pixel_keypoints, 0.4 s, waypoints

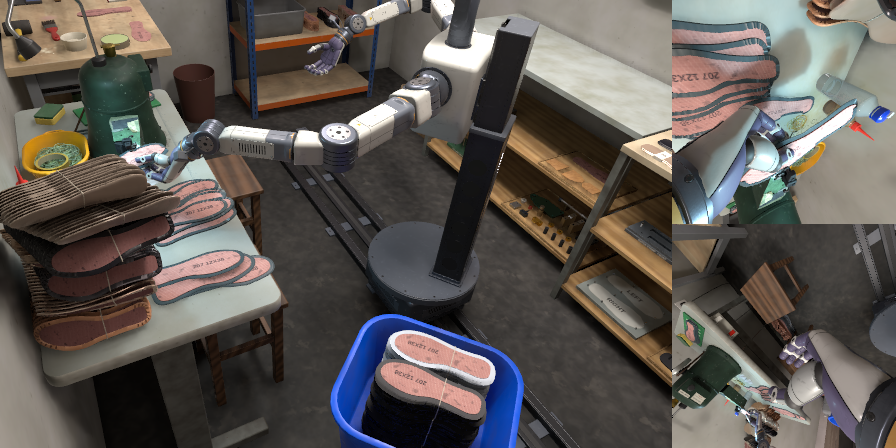R -98 -608 1905, -74 40 -54, -15 68 72, 47, tips 15 16 124, 20 78 125, 4 77 126, -12 78 122, -27 80 109. L -515 -159 1356, -96 -20 17, 9 -86 -50, 0, tips 16 -38 124, 21 -53 125, 5 -51 125, -13 -48 122, -28 -49 109. Base. Camera 1706, 6 -76 -65

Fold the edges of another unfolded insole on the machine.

R497244500474244502472265498t500500500i500500500m500500500r500500500l500500500 L348420502309399508310409508t499485494i499510496m500505498r500502499l500499500 B500500500
